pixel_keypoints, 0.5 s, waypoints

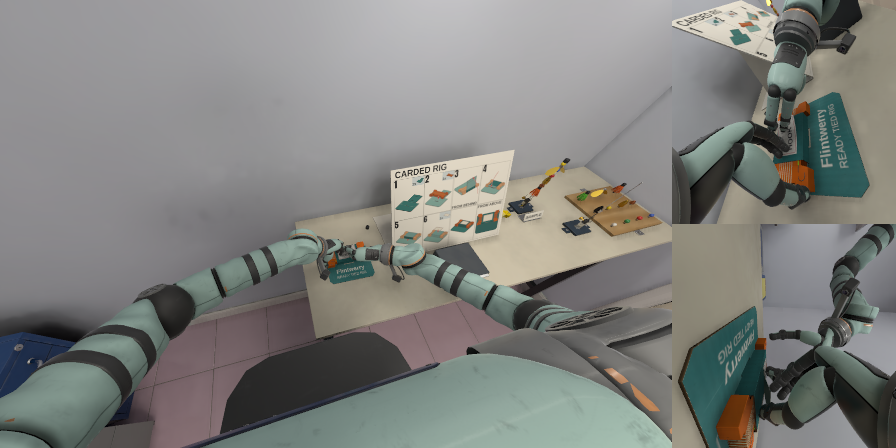R 49 84 739, -45 -15 88, -89 -1 -46, 15, tips 15 13 104, 19 41 105, 4 41 104. L -9 112 730, 0 60 80, -68 59 -45, 49, tips 13 -9 104, 18 -70 106, 4 -70 105. Base. Head -15 51. Camera 682, 1 -61 -80

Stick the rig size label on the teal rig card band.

R535552501517536498510537504t497503500i500500500m500500500 L496520504488562499504539506t500500500i501498500m499500501 B500500500
